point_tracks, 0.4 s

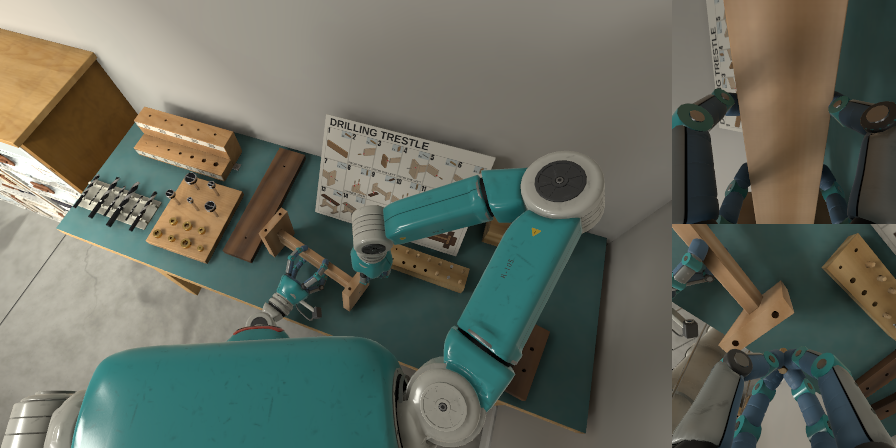R 78 106 864, 7 44 89, 88 39 -26, 1, tips 0 -8 122, 7 0 123, 0 7 123, -8 0 123. L -53 95 1013, 59 -74 33, 60 67 43, 79, tips 0 48 123, 45 0 122, 0 -45 122, -48 0 122. Base. Camera 1025, -7 -44 -90
0: (370.6, 250.0, 0.757)
1: (365.8, 268.6, 0.867)
2: (374.5, 272.6, 0.861)
3: (0.000, -0.008, 0.122)
4: (0.007, 0.000, 0.123)
5: (0.000, 0.007, 0.123)
6: (-0.008, 0.000, 0.123)
10: (285.4, 296.5, 0.974)
11: (326.3, 271.5, 1.035)
12: (302.5, 247.3, 0.992)
13: (0.000, 0.048, 0.123)
14: (0.045, 0.000, 0.122)
15: (0.000, -0.045, 0.122)
16: (-0.048, 0.000, 0.122)
base: (0.000, 0.000, 0.000)

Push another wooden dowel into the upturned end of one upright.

0: (357.8, 254.0, 0.746)
1: (354.3, 273.3, 0.855)
2: (363.3, 274.6, 0.852)
3: (0.000, 0.012, 0.108)
4: (-0.022, -0.001, 0.098)
5: (0.000, -0.021, 0.100)
6: (0.021, -0.001, 0.100)
10: (285.4, 296.6, 0.974)
11: (324.5, 269.7, 1.031)
12: (304.3, 249.3, 0.994)
13: (0.000, 0.007, 0.110)
14: (-0.014, -0.008, 0.083)
15: (0.007, 0.015, 0.084)
16: (0.005, -0.005, 0.097)
base: (0.000, 0.000, -0.001)
